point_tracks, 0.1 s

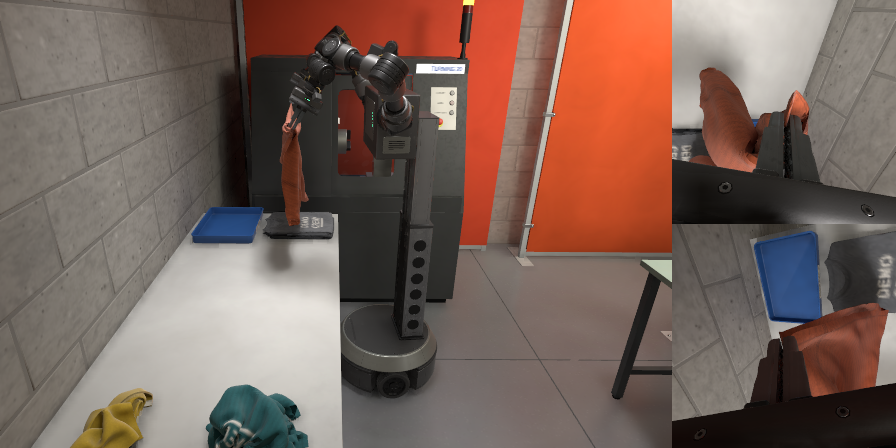R -210 -592 2170, -51 81 29, 86 44 27, 2. L -154 -351 1602, -51 81 29, -86 -44 -27, 4. Base. Camera 934, 1 -92 -39
0: (303.6, 77.5, 2.135)
1: (289.4, 98.9, 2.167)
2: (293.5, 101.2, 2.173)
10: (308.4, 94.0, 1.568)
11: (288.8, 122.5, 1.599)
12: (294.7, 125.9, 1.606)
base: (0.000, 0.000, 0.000)

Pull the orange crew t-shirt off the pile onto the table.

0: (303.7, 77.5, 2.135)
1: (289.6, 98.9, 2.167)
2: (293.3, 101.1, 2.173)
10: (308.4, 94.0, 1.568)
11: (289.3, 122.7, 1.599)
12: (294.3, 125.6, 1.605)
